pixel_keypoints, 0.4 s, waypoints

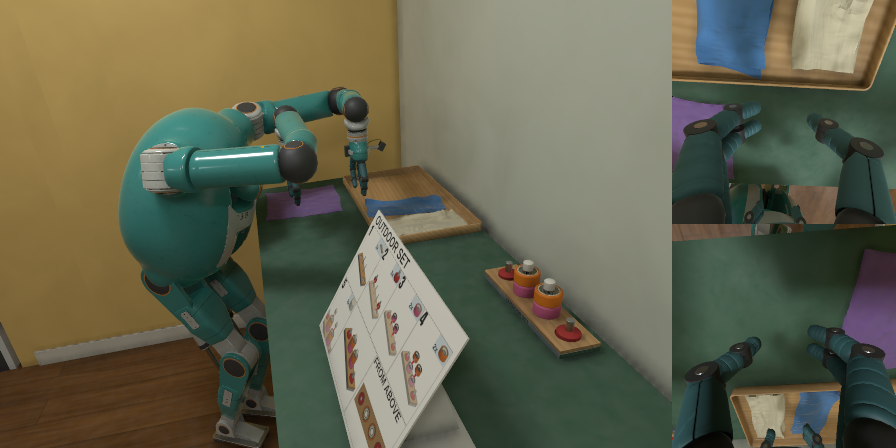R -119 -84 1423, 8 89 45, -18 -43 89, 51, tips 0 -35 146, 12 34 147, -12 34 147. L 76 -114 1447, 9 89 44, 18 42 -89, 51, tips 0 35 146, 12 -33 147, -12 -33 146. Base. Camera 667, -9 -90 -43

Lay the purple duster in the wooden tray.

R455400499461464497458449502t500500500i500500500m500500500 L521386500527450497521436502t500500500i500500500 B469538500
